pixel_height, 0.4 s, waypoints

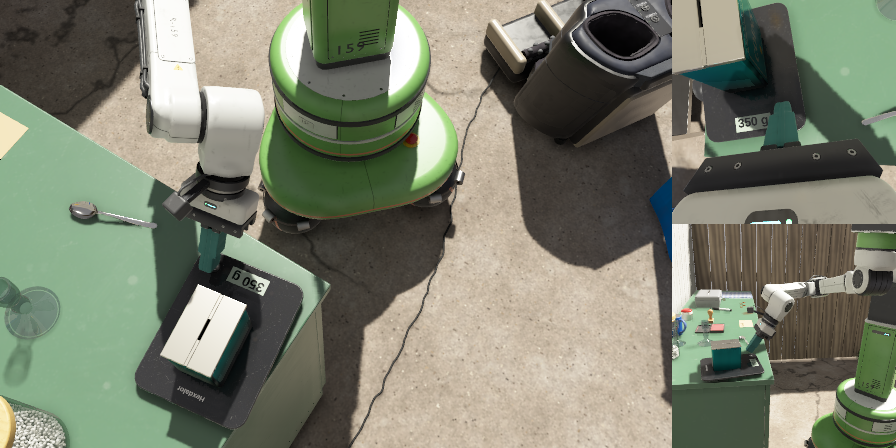R -177 865 329, -22 82 -52, -92 0 39, 0. Camera 917, 0 91 41, 100 0 0

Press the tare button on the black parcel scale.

R211226109500499500543
